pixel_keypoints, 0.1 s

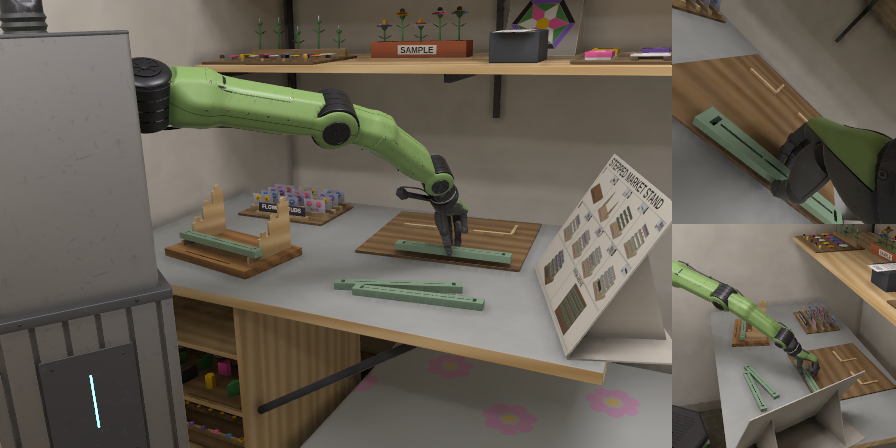R 270 53 1539, 16 96 24, 41 -29 87, 22, tips 15 28 124, 24 65 125, 7 65 126, -10 38 61. Base. Camera 559, -3 -95 -30

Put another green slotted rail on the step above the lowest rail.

R608447495612524500615518492t500506498i500497499m500497499r500501500
